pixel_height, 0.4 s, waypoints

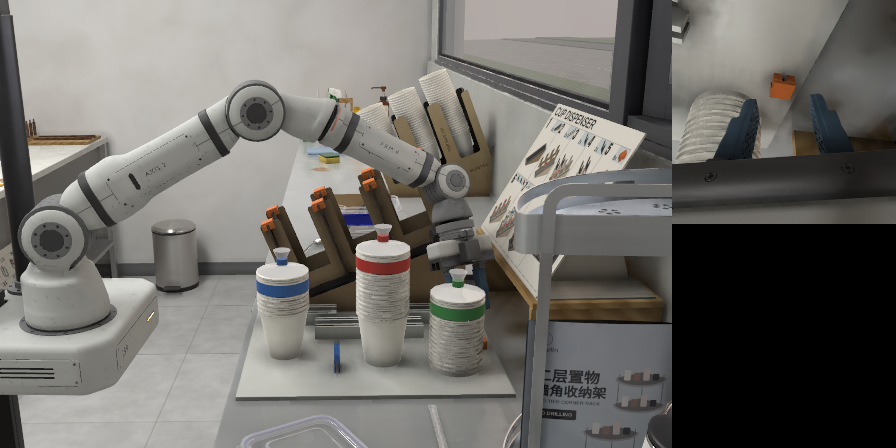R 238 496 1247, 17 91 -37, 92 -2 39, 43. Camera 573, 0 26 96, 100 1 0

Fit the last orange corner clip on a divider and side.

R475333029498492502500
